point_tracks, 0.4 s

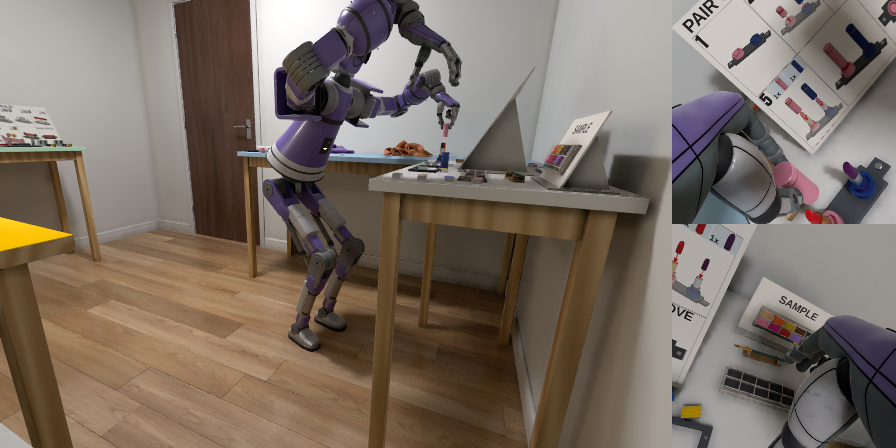R 245 -359 797, -2 97 26, 78 18 -60, 96, tips 15 -12 123, 21 106 124, 4 106 125, -13 107 122. L 459 -409 1303, -2 97 26, -69 -19 69, 7, tips 15 -32 124, 16 -64 125, 7 -45 64, -10 -42 57. Base. Camera 929, 2 -97 -26
0: (436.1, 29.2, 0.766)
1: (410.0, 84.1, 0.832)
2: (454.0, 80.0, 0.762)
3: (0.015, -0.012, 0.123)
4: (0.021, 0.106, 0.124)
5: (0.004, 0.106, 0.125)
6: (-0.013, 0.107, 0.122)
10: (448.4, 94.0, 1.273)
11: (442.2, 125.0, 1.313)
12: (448.3, 124.9, 1.294)
13: (0.015, -0.032, 0.124)
14: (0.016, -0.064, 0.125)
15: (0.007, -0.045, 0.064)
16: (-0.010, -0.042, 0.057)
base: (0.000, 0.000, 0.000)

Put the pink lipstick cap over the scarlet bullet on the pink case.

0: (436.2, 29.2, 0.766)
1: (410.1, 84.2, 0.832)
2: (454.1, 80.1, 0.762)
10: (448.7, 96.2, 1.290)
11: (443.3, 126.6, 1.328)
12: (447.8, 126.6, 1.314)
13: (0.015, -0.036, 0.123)
14: (0.016, -0.059, 0.124)
15: (0.007, -0.045, 0.063)
16: (-0.010, -0.043, 0.056)
